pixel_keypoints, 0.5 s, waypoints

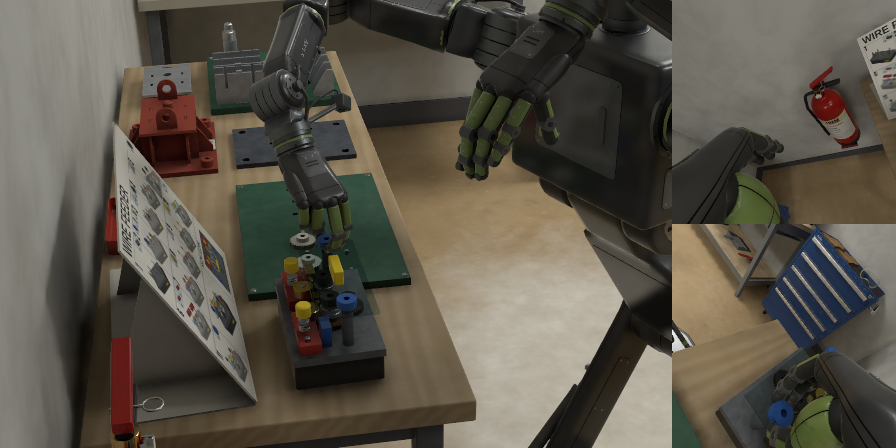R -13 22 1602, 2 88 47, 54 39 -75, 19, tips 15 30 124, 24 63 125, 6 64 125, -10 40 58, -21 40 53. L 188 -82 1167, 4 88 47, 85 -28 45, 96, tips 15 12 123, 21 -106 124, 4 -106 125, -13 -107 122, -28 -104 102. Base. Camera 1766, -4 -88 -47

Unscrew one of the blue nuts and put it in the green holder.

R486410500480521490497519509t501517495i498492498m499491497r499501498l500501499 L675228500712367500629407500 B500500500
